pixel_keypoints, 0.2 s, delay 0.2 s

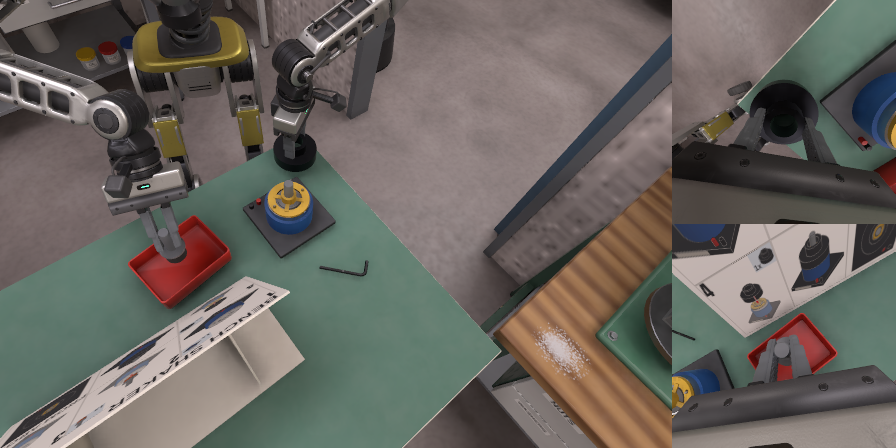R -279 28 664, 13 87 47, -93 27 -24, 17. L -89 -177 874, -8 48 87, -31 82 -48, 51. Camera 741, 9 -48 -87

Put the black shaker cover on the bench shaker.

R306422500338520497325525503 L457271401454362414461329412
